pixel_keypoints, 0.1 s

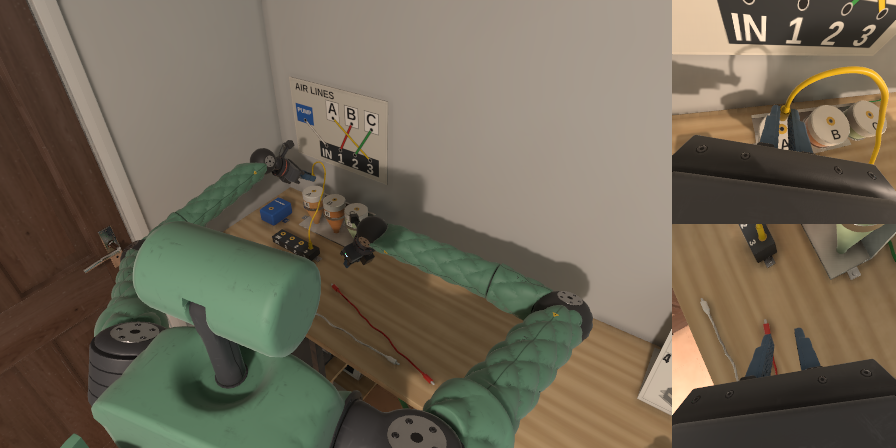R 50 115 1428, -24 45 86, 81 -40 43, 30. L -92 -171 1672, 73 18 66, 51 51 -70, 13. Base. Camera 1094, -6 -79 -61

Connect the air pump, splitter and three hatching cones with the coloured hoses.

R526530500 L448417500475431503473428497 B500500500
